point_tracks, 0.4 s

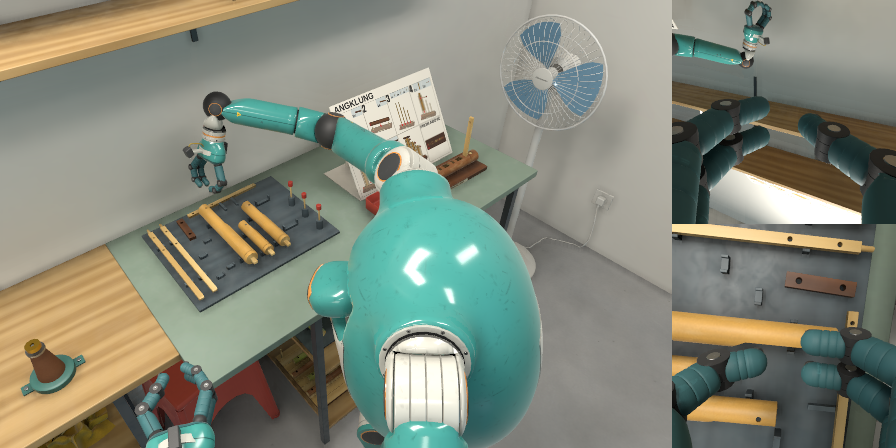R -354 -96 1348, -23 87 44, -74 -45 50, 20, tips 0 -19 130, 12 18 131, -12 18 131. L -243 236 747, -30 -61 73, -95 22 -20, 19, tips 0 19 145, 12 -18 146, -12 -17 146. Base. Camera 961, -2 -75 -66
0: (211.2, 147.3, 1.294)
1: (210.6, 191.2, 1.338)
2: (201.6, 185.1, 1.358)
3: (0.000, -0.019, 0.130)
4: (0.012, 0.018, 0.131)
5: (-0.012, 0.018, 0.131)
10: (180.3, 453.3, 0.659)
11: (161.8, 381.5, 0.743)
12: (188.1, 374.2, 0.751)
13: (0.000, 0.019, 0.145)
14: (0.012, -0.018, 0.146)
15: (-0.012, -0.017, 0.146)
base: (0.000, 0.000, 0.000)

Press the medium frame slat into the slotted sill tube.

0: (203.8, 158.0, 1.351)
1: (209.2, 195.3, 1.422)
2: (201.5, 188.0, 1.441)
3: (0.000, -0.019, 0.129)
10: (180.1, 453.5, 0.659)
11: (161.8, 381.6, 0.743)
12: (187.8, 374.4, 0.751)
